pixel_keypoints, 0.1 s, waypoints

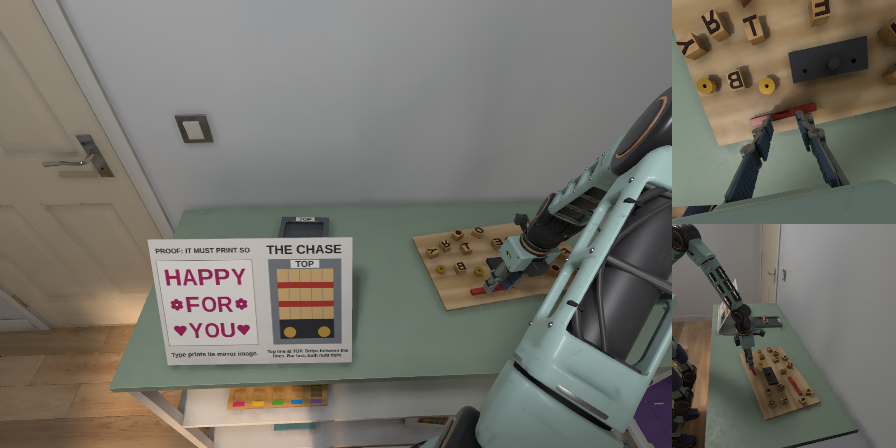R 422 155 853, -3 62 78, 98 -13 14, 41. Base. Camera 1567, 0 -71 -71

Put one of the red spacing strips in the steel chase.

R682554506649593506671587505 B500500500
